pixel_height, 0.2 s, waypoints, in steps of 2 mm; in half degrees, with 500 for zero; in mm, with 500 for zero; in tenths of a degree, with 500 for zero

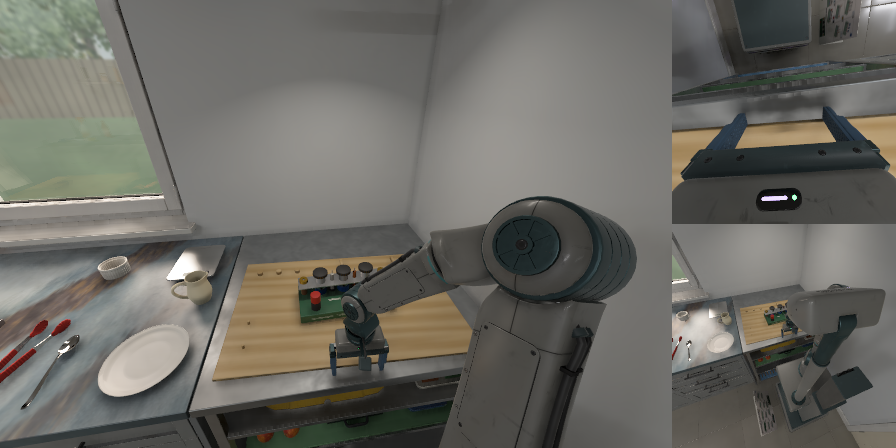R 55 624 388, 0 100 -1, -99 0 -11, 110. Base. Camera 1540, 0 48 88, 100 0 0

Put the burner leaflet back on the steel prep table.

R356350458502499501501 B500500500
